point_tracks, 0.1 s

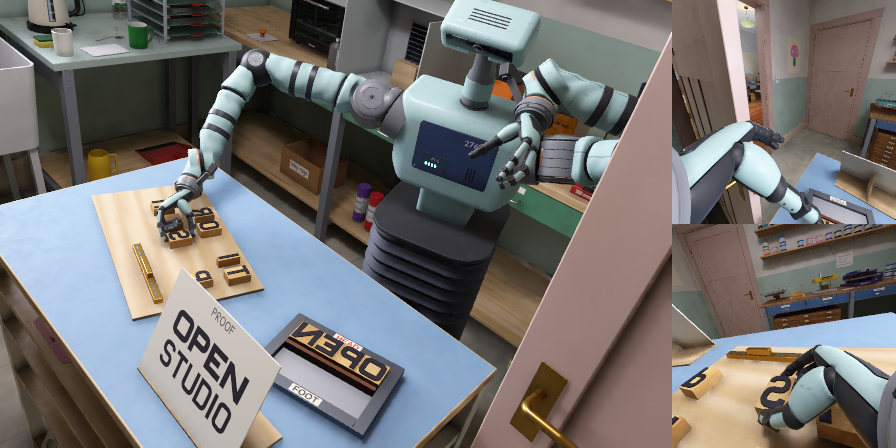R -357 25 1217, 30 92 -26, -87 16 -47, 30, tips 13 9 105, 13 67 105, 5 37 59. L 244 -93 865, -79 60 13, -23 -48 85, 81, tips 13 10 103, 18 -89 104, 3 -89 105. Base. Camera 771, 15 -82 -55
0: (165.6, 186.4, 1.248)
1: (188.4, 232.3, 1.229)
2: (166.2, 235.9, 1.206)
3: (0.013, 0.009, 0.105)
4: (0.013, 0.067, 0.105)
5: (0.005, 0.037, 0.059)
10: (549.7, 117.9, 0.849)
11: (473.1, 153.2, 0.907)
12: (502.5, 177.7, 0.822)
13: (0.013, 0.010, 0.103)
14: (0.018, -0.089, 0.104)
15: (0.003, -0.089, 0.105)
base: (0.000, 0.000, 0.000)

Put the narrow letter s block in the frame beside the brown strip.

0: (165.9, 179.5, 1.235)
1: (185.8, 226.3, 1.212)
2: (170.3, 228.8, 1.195)
3: (0.014, 0.024, 0.103)
4: (0.015, 0.052, 0.103)
5: (0.005, 0.037, 0.057)
10: (549.9, 117.9, 0.849)
11: (473.2, 153.2, 0.907)
12: (502.6, 177.7, 0.822)
